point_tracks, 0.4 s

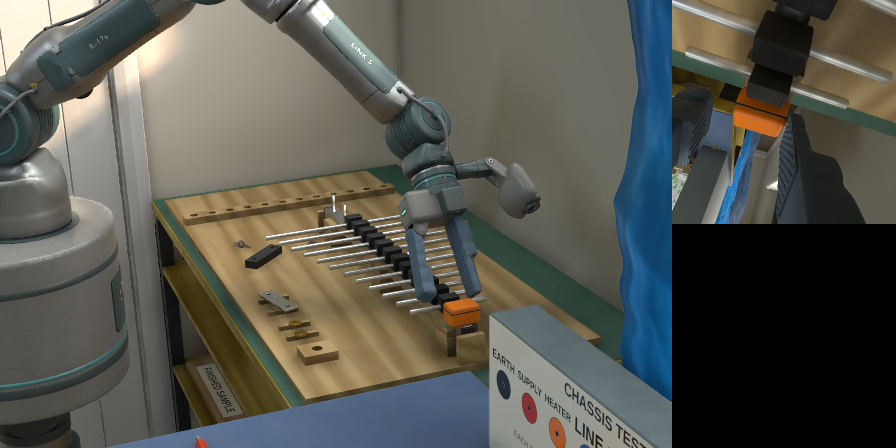R 184 88 1553, 26 91 -32, 93 -15 34, 54. Base. Camera 707, -5 -94 -33
0: (442.3, 208.2, 1.591)
1: (443.7, 291.3, 1.541)
2: (491.0, 282.3, 1.566)
base: (0.000, 0.000, 0.000)

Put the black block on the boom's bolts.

0: (406.7, 183.4, 1.632)
1: (414.0, 263.6, 1.591)
2: (439.7, 261.1, 1.624)
